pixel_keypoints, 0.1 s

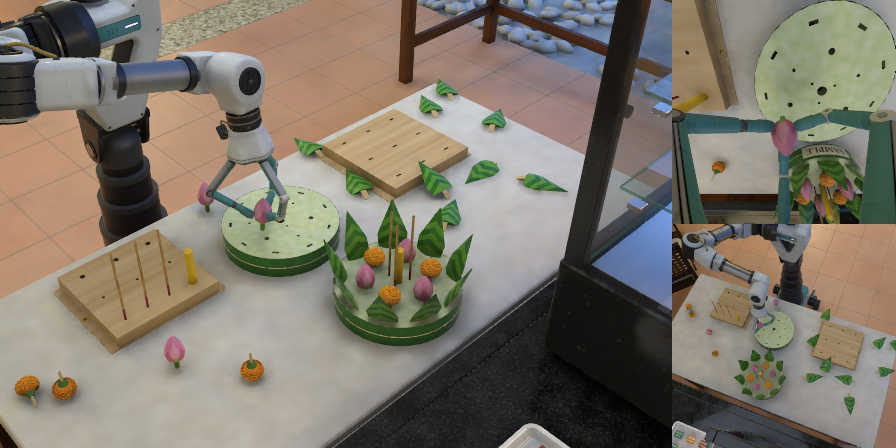R -132 2 1558, 12 85 51, 97 -20 11, 28, tips 0 -20 166, 18 10 167, -18 10 167. Base. Camera 1056, -1 -78 -62

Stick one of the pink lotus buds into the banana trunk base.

R421421514424507514441502513t500505498i493497497m507496497 B500500500
